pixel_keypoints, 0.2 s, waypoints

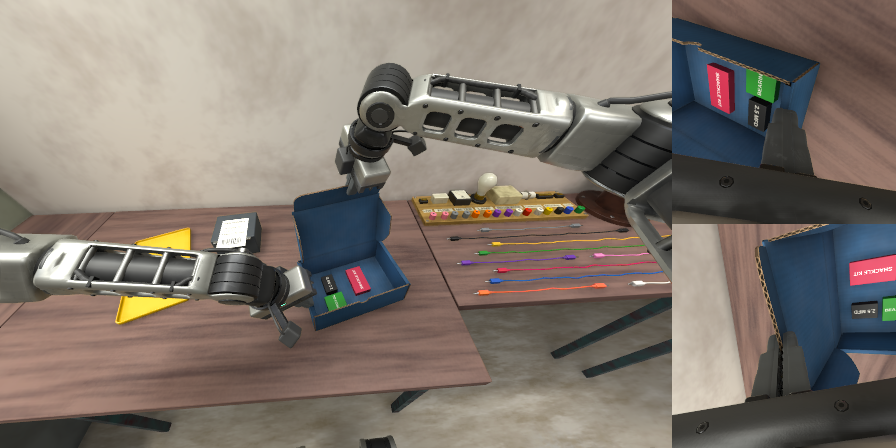R 33 -78 477, -14 40 91, 30 89 -34, 2. L -62 168 484, 36 44 82, -87 48 13, 0. Base. Camera 541, 0 -72 -69

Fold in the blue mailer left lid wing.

R534426527513446528514456543 L439601517466620513474614514 B500500500
